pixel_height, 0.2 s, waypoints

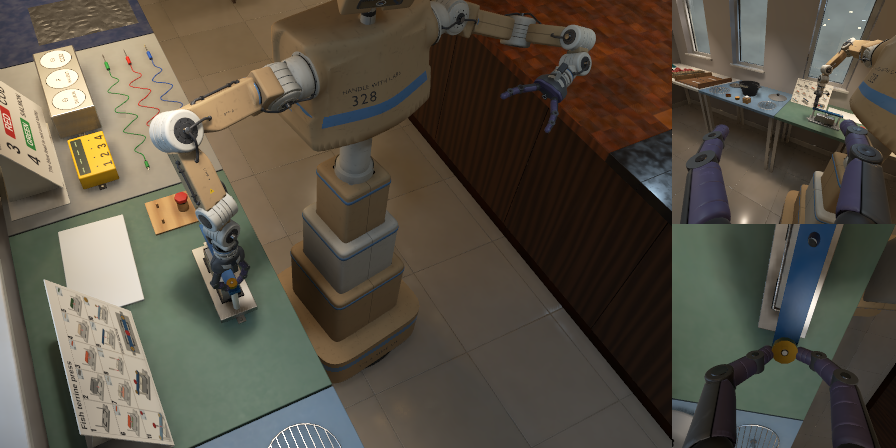R -238 1383 896, 0 100 0, 79 0 61, 21, tips 0 -19 145, 0 19 146. L 546 1079 1263, -69 14 -71, -72 -19 66, 126, tips 0 75 146, 0 -74 147. Base. Camera 1528, 2 78 62, 100 -3 0

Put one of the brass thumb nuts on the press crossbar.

R231282145500562500486t500521491i500468484 L526111449500500500500 B500500500
